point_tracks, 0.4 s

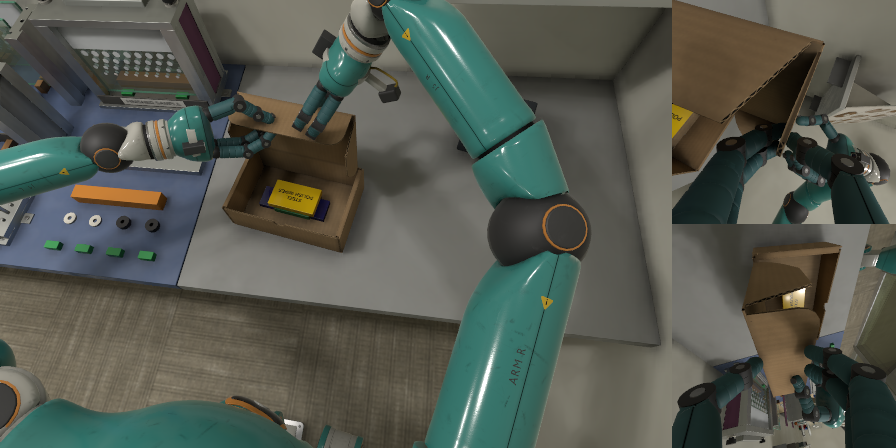R -35 -174 624, -43 35 83, -32 80 -50, 44, tips 0 -31 145, 12 30 146, -12 30 147. L -113 -162 648, 94 -21 26, 4 -70 -71, 0, tips 0 10 144, 12 -2 145, -12 -8 147. Base. Camera 1505, -8 -42 -90
0: (347.8, 58.7, 0.525)
1: (319.4, 98.3, 0.640)
2: (305.2, 125.7, 0.608)
3: (0.000, -0.031, 0.145)
4: (0.012, 0.030, 0.146)
5: (-0.012, 0.030, 0.147)
10: (188.7, 134.9, 0.617)
11: (264.9, 117.7, 0.641)
12: (266.0, 128.6, 0.655)
13: (0.000, 0.010, 0.144)
14: (0.012, -0.002, 0.145)
15: (-0.012, -0.008, 0.147)
base: (0.000, 0.000, 0.000)

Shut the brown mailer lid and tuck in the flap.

0: (345.2, 61.4, 0.530)
1: (317.2, 99.8, 0.645)
2: (303.1, 127.2, 0.613)
4: (0.012, 0.030, 0.147)
10: (190.3, 135.5, 0.622)
11: (265.9, 119.1, 0.647)
12: (266.9, 130.0, 0.661)
13: (0.000, -0.014, 0.131)
14: (0.012, 0.010, 0.139)
15: (-0.012, 0.016, 0.134)
